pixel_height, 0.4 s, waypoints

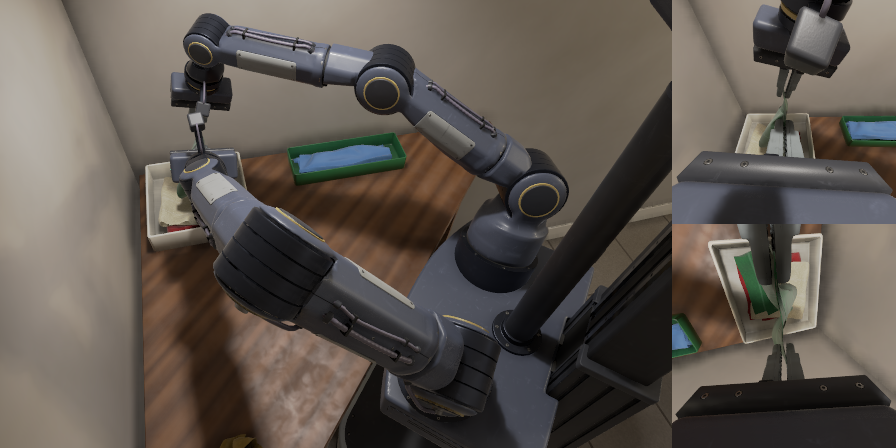R -267 667 787, -29 95 14, -94 -25 -24, 7. L -237 651 687, -28 46 84, 96 12 25, 2. Base. Camera 889, 3 78 62, 100 -4 0

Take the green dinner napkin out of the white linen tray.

R196123222500500500497 L201150238500500500501
